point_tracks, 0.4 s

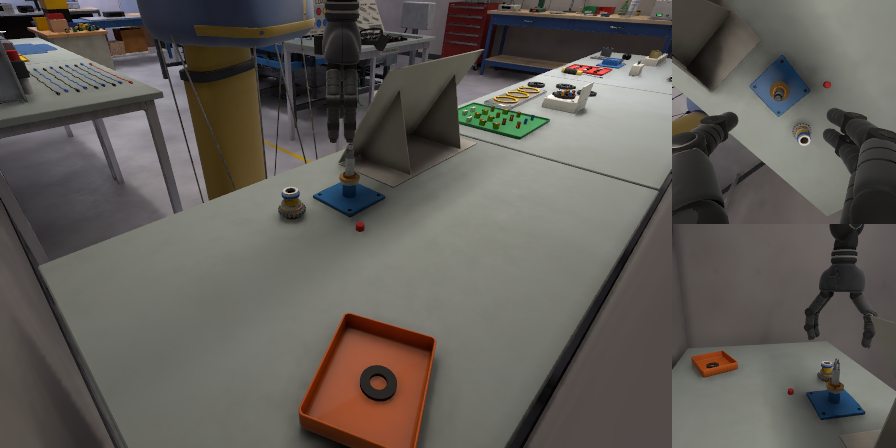R 10 -210 744, 0 84 55, 1 55 -84, 117, tips 0 -73 177, 15 66 178, -15 66 178. Base. Camera 425, 0 -83 -55
0: (340.6, 54.1, 0.678)
1: (339.4, 108.9, 0.801)
2: (340.5, 130.3, 0.687)
3: (0.000, -0.073, 0.177)
4: (0.015, 0.066, 0.178)
5: (-0.015, 0.066, 0.178)
base: (0.000, 0.000, 0.000)

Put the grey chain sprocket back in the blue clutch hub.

0: (295.9, 64.4, 0.644)
1: (301.1, 122.1, 0.755)
2: (297.0, 141.3, 0.667)
3: (0.000, -0.059, 0.177)
4: (0.015, 0.046, 0.178)
5: (-0.015, 0.046, 0.178)
base: (0.000, 0.000, 0.001)
